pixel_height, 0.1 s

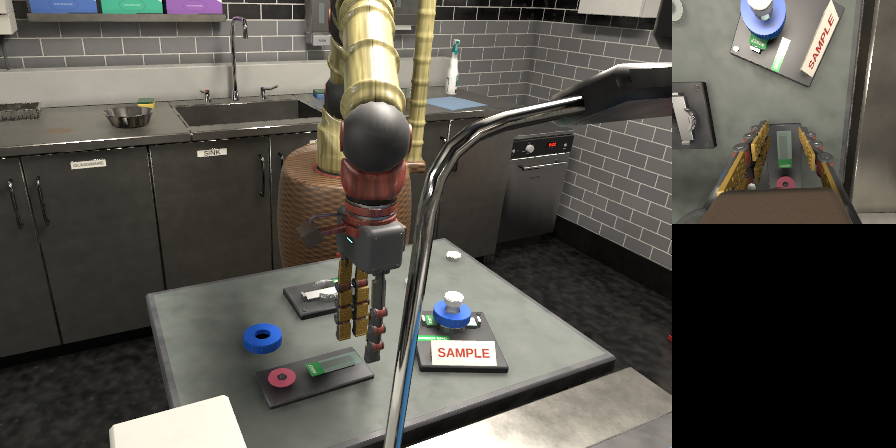R 47 434 598, -1 100 -1, 43 0 -90, 48. Base. Camera 486, 1 41 91, 100 -3 0

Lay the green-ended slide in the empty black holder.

R361341041
